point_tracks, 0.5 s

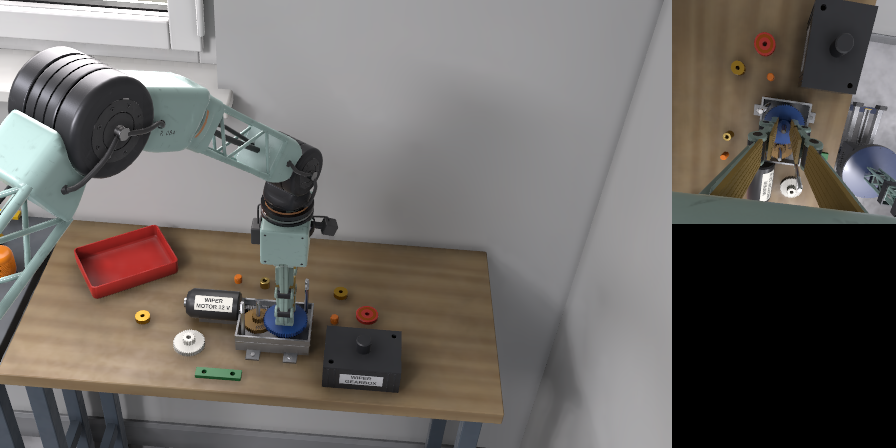R -94 158 1595, -5 76 65, -6 65 -76, 24. Camera 1237, 5 -76 -65
0: (285.5, 260.6, 1.517)
1: (285.9, 298.8, 1.611)
2: (283.5, 315.8, 1.578)

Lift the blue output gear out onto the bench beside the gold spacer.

0: (285.7, 251.7, 1.502)
1: (285.5, 295.3, 1.588)
2: (284.4, 303.0, 1.573)
